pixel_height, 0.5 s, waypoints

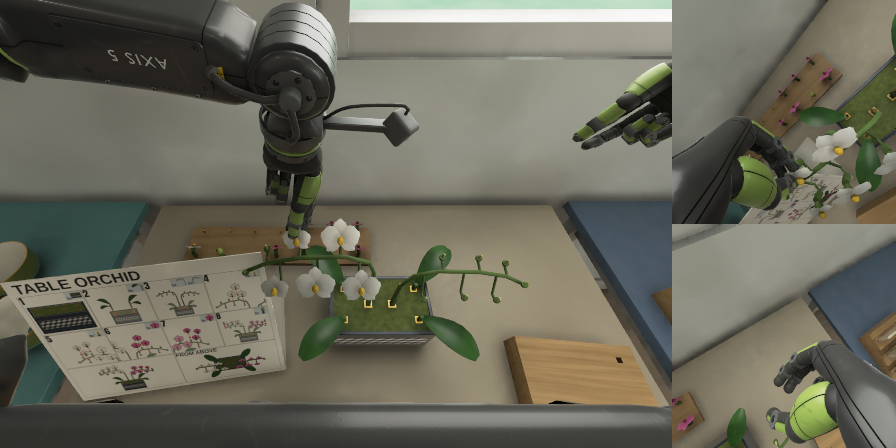R 365 248 335, -55 83 -2, 74 50 44, 25, tips 15 27 124, 23 67 125, 6 67 125, -10 40 66, -21 39 60. L -59 324 226, -22 85 -48, -2 -49 -87, 0, tips 14 -38 124, 24 -51 125, 7 -51 125, -10 -43 56, -22 -42 51. Base. Head 0 54. Camera 682, 0 81 58, 100 0 0

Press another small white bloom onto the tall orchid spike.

R587134435500500500501t500500499i500500500m500499500r500500500l500500499 L297222365499500501500t503478491i496511495m498511494r500499499l500500500 B500500500
